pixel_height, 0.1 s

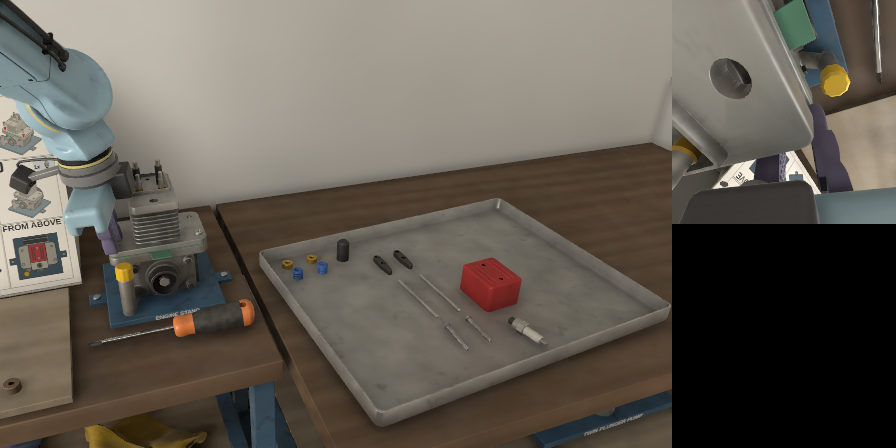R -275 402 695, 10 99 12, 13 11 -99, 17. Base. Camera 507, 1 48 88, 100 -3 0

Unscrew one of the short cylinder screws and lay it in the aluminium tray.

R114234103505551507500 B500500500
